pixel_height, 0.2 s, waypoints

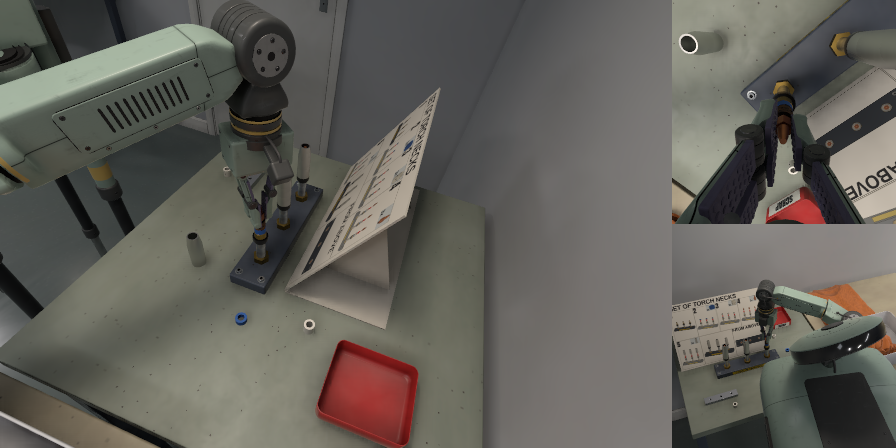R -71 375 382, 0 100 0, 85 0 53, 10. Base. Camera 526, 10 71 70, 99 -14 0

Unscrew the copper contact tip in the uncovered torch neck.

R259208153500443500490 B500500500
